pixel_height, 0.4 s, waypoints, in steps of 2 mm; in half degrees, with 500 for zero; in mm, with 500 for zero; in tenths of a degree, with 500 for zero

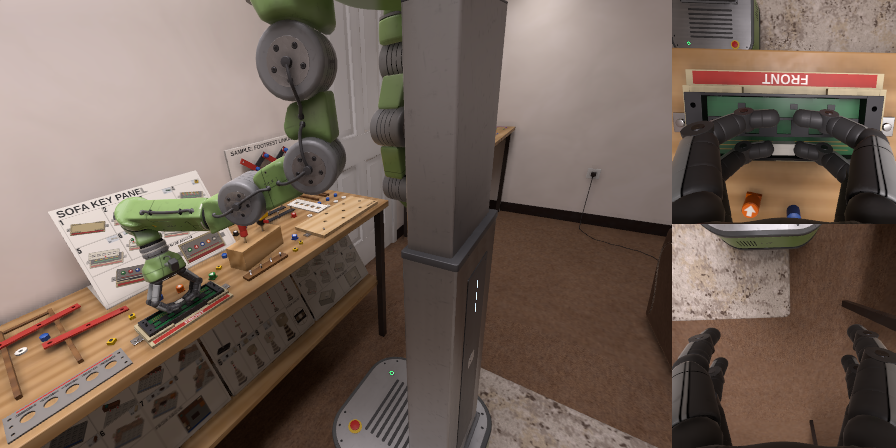R 379 705 1020, 1 100 0, -78 1 63, 126, tips 18 -74 147, 18 74 147, -18 74 147, -18 -74 147. L -442 490 618, 23 96 -18, -62 1 -78, 11, tips 18 15 129, 18 -12 127, -18 -17 129, -18 18 130. Base. Camera 1330, -4 43 90, 100 9 0

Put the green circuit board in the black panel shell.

R445265312500500500500i500500500m500500500r500500500 L183305420500500500518t500507502i500489504m500494501r500505501 B500500500
